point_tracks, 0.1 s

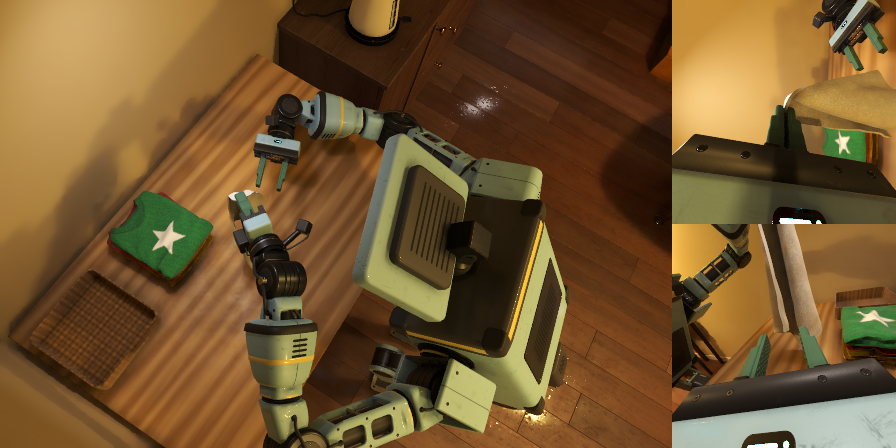R -167 -100 1345, -18 93 -31, -98 -19 -2, 41. L -191 -48 1092, -44 -72 54, 2 59 81, 3. Base. Camera 1412, 10 -37 -92
0: (278.3, 140.1, 1.382)
1: (280.1, 185.3, 1.346)
2: (256.0, 180.5, 1.345)
10: (262.5, 243.0, 1.027)
11: (241.6, 202.8, 1.101)
12: (239.8, 195.7, 1.082)
base: (0.000, 0.000, 0.000)

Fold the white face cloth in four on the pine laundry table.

0: (277.6, 144.6, 1.379)
1: (281.3, 190.4, 1.342)
2: (253.1, 184.8, 1.341)
10: (262.5, 243.1, 1.027)
11: (241.4, 202.3, 1.100)
12: (239.8, 196.1, 1.083)
